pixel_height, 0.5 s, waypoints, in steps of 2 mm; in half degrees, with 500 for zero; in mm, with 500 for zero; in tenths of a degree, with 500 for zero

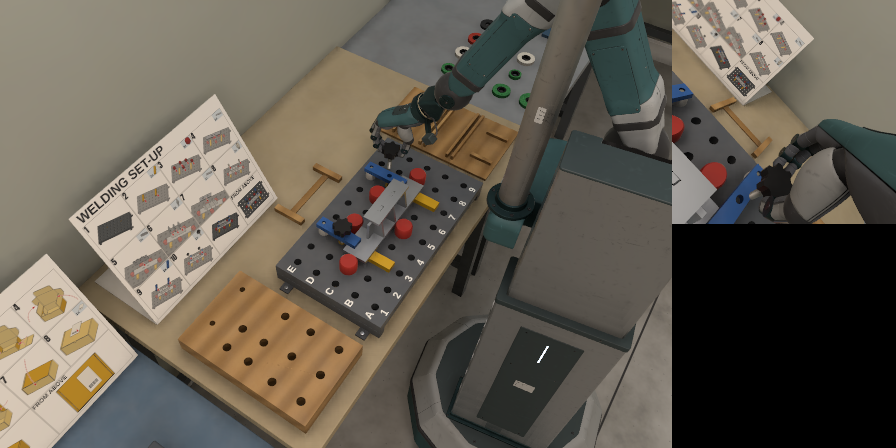R 126 1063 1007, 0 100 1, -88 0 47, 33, tips 15 22 124, 24 70 125, 6 70 125. Base. Camera 2050, 0 80 60, 100 0 0

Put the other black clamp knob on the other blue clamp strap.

R391153489499498500485t503521495i498488497m500491497
